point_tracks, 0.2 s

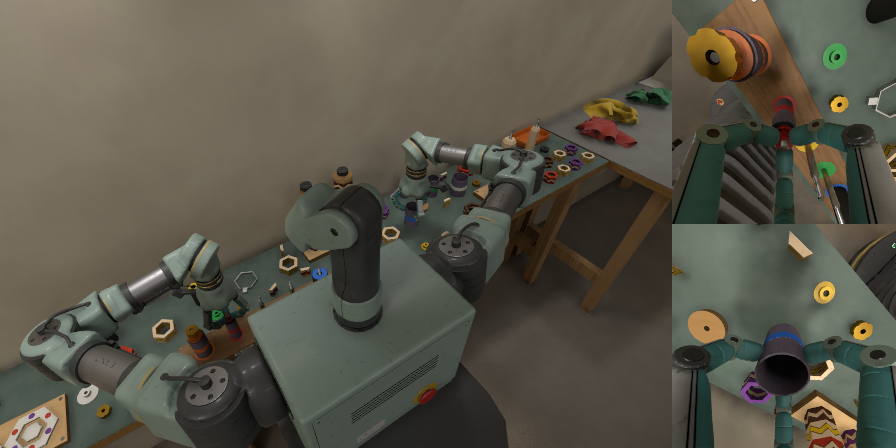R 246 -39 1223, 7 72 69, -76 49 -43, 44, tips 0 -31 134, 26 14 132, -25 14 132. L -272 237 964, 7 72 69, -51 -57 65, 12, tips 0 15 132, 12 -7 132, -13 -6 132. Base. Camera 924, -7 -72 -69
0: (414.3, 181.1, 1.140)
1: (418.2, 206.1, 1.237)
2: (404.8, 215.5, 1.209)
3: (0.000, -0.031, 0.134)
4: (0.026, 0.014, 0.132)
5: (-0.025, 0.014, 0.132)
10: (213.6, 288.0, 0.881)
11: (225.6, 312.0, 0.974)
12: (229.7, 321.2, 0.953)
13: (0.000, 0.015, 0.132)
14: (0.012, -0.007, 0.132)
15: (-0.013, -0.006, 0.132)
base: (0.000, 0.000, 0.000)

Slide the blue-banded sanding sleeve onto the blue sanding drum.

0: (411.7, 167.6, 1.094)
1: (414.4, 195.8, 1.187)
2: (403.7, 203.1, 1.166)
3: (0.000, -0.025, 0.132)
4: (0.016, 0.010, 0.128)
5: (-0.016, 0.010, 0.128)
10: (214.4, 289.0, 0.884)
11: (227.0, 314.5, 0.974)
12: (229.6, 320.2, 0.961)
13: (0.000, 0.011, 0.130)
14: (0.006, -0.003, 0.128)
15: (-0.007, -0.003, 0.128)
